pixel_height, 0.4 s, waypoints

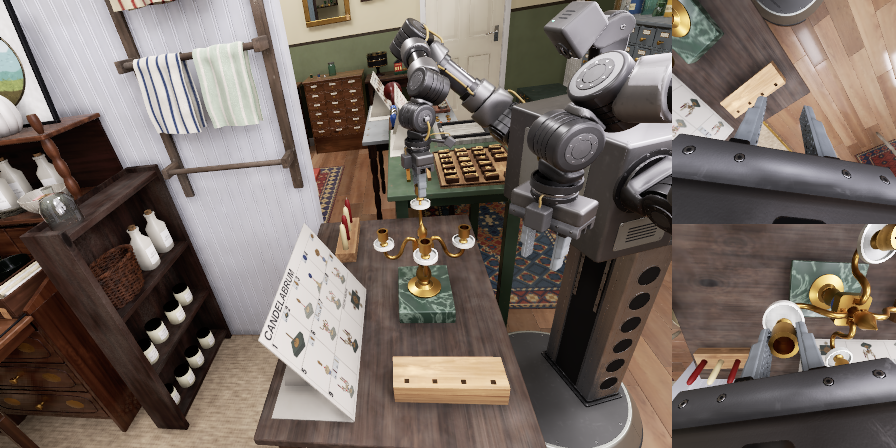R 168 485 933, 0 100 -4, 14 -4 -99, 28. L 294 419 505, 0 100 3, 56 2 -83, 41. Base. Camera 780, -8 51 85, 99 15 0

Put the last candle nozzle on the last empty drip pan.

R419193285501501500488 L541254361500500500500
